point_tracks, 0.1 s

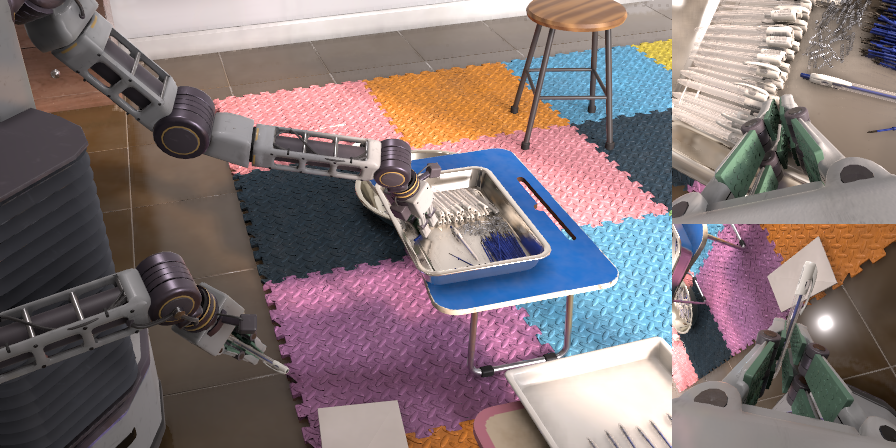R -142 191 1228, 35 46 82, -51 83 -24, 8. L 192 -1 1702, 36 50 79, 76 34 -56, 5. Camera 1252, -3 -83 -56
0: (206.7, 317.6, 1.131)
1: (248.9, 337.5, 1.232)
2: (239.1, 353.2, 1.225)
10: (408.0, 193.0, 1.608)
11: (428.6, 224.3, 1.696)
12: (419.2, 220.5, 1.709)

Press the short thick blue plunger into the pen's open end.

0: (206.5, 317.7, 1.130)
1: (247.4, 339.7, 1.231)
2: (240.5, 350.9, 1.226)
10: (407.4, 185.3, 1.593)
11: (427.3, 217.5, 1.681)
12: (419.7, 214.4, 1.693)
